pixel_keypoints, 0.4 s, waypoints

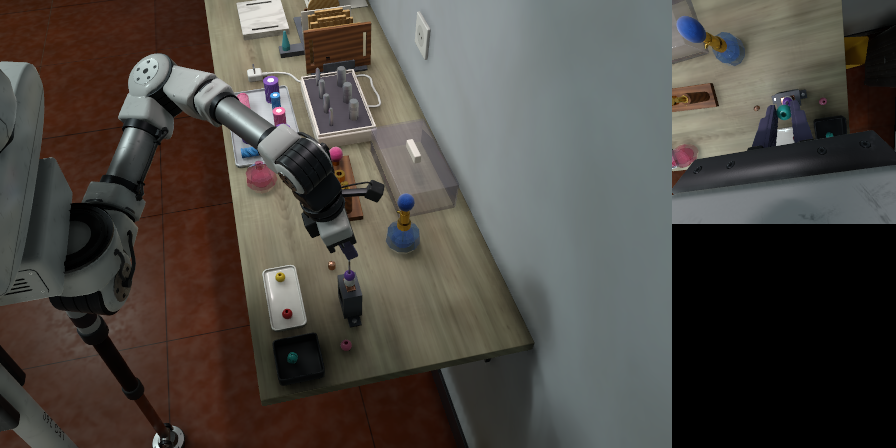R 22 39 1066, 31 56 77, 24 74 -63, 19. Camera 1020, -3 -65 -76

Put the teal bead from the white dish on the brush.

R491478507510525504514547508
